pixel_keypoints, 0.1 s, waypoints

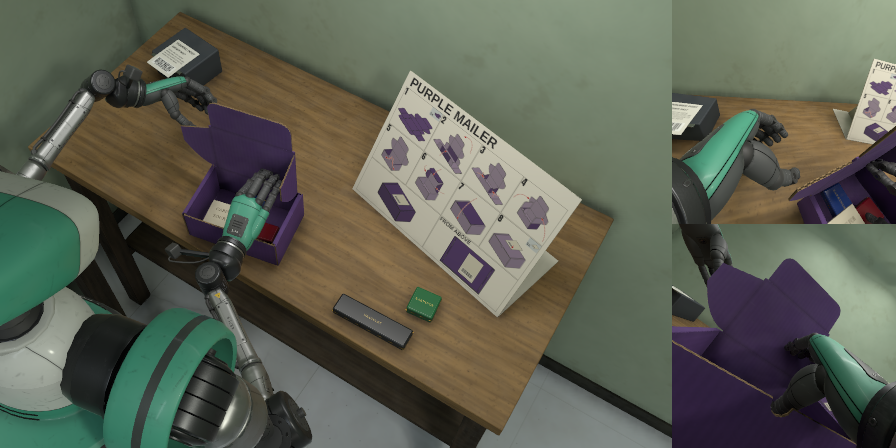R -160 -48 1486, 31 -29 90, 22 -90 -37, 96, tips 15 -11 123, 21 106 124, 4 106 125, -13 106 122, -27 102 103. L -277 -223 1518, 67 65 37, -46 75 -48, 51, tips 15 -14 125, 21 -80 125, 4 -80 126, -12 -80 122, -27 -83 110. Base. Camera 2103, 0 -54 -84

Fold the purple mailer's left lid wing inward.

R396490504417503503427428504t500496499i500498500m500500500r500499500l500502498 L325279500360355501376324499t500499500i500500500m500501500r500500500l500501500 B500500500
